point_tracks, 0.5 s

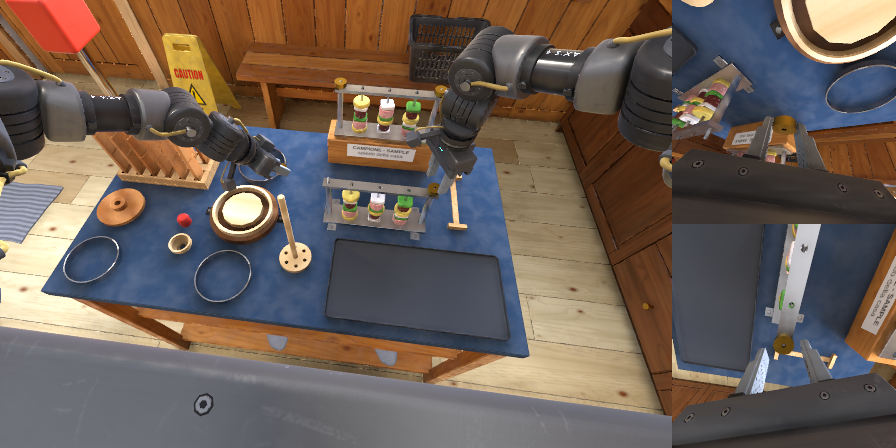R 234 -101 728, 0 53 85, -30 -81 50, 45. L -142 -145 803, 42 12 90, -66 -64 39, 31. Base. Head 7 58. Camera 755, 0 -53 -85
0: (452.9, 140.0, 0.626)
1: (443.2, 189.8, 0.712)
2: (430.2, 168.9, 0.745)
10: (247.4, 150.7, 0.695)
11: (273.2, 160.4, 0.813)
12: (285.1, 171.8, 0.793)
base: (0.000, 0.000, 0.000)
head: (0.122, 1.013)

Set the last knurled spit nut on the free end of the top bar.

0: (453.1, 140.1, 0.626)
1: (443.3, 189.9, 0.712)
2: (430.3, 168.9, 0.744)
10: (291.8, 135.2, 0.670)
11: (318.8, 152.4, 0.779)
12: (325.4, 162.1, 0.763)
head: (0.121, 1.012)
